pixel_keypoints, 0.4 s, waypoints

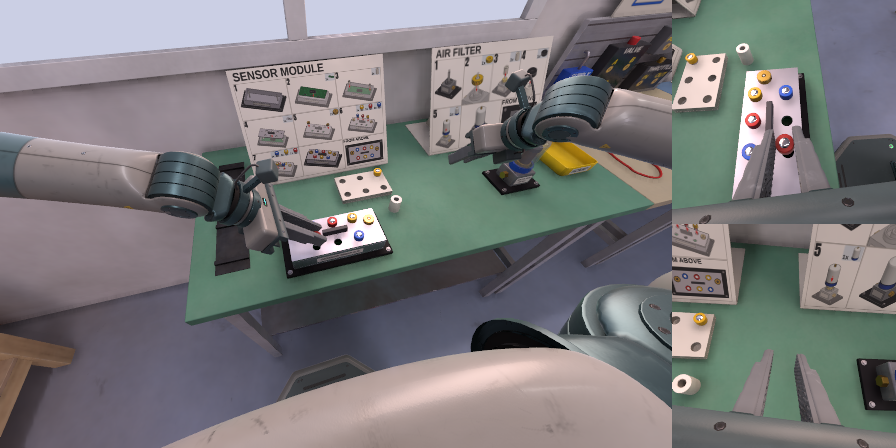R 313 -166 610, -10 -1 99, 99 -12 10, 28. L -41 21 511, 60 28 75, 35 75 -56, 22. Camera 1371, 0 -60 -80

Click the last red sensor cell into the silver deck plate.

R659377500 L435491509481521520478511495
